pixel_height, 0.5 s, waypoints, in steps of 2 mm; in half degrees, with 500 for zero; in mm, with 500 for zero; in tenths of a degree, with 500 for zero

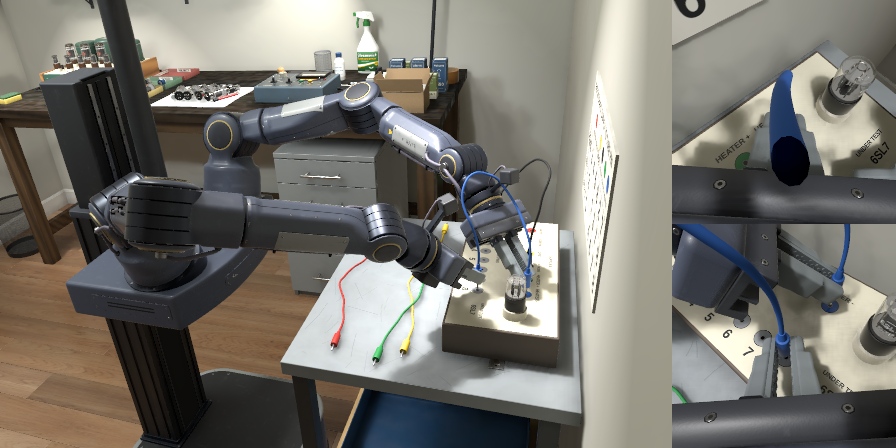R 189 555 831, 70 62 35, 45 0 -89, 11. L 271 554 823, 34 65 -68, -90 0 -44, 11. Base. Camera 1492, -4 47 88, 100 9 0

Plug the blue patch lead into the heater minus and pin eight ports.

R472279463500500500489 L522277464500500500489 B500500500
